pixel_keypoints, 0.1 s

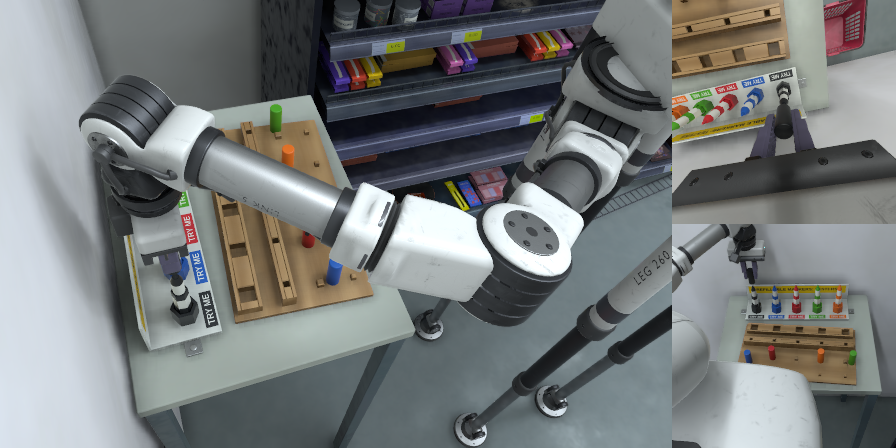R -205 36 667, -10 56 82, 33 80 -50, 21. Base. Camera 776, 11 -56 -82

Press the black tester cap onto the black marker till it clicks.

R317455505331527500335560508 B500500500
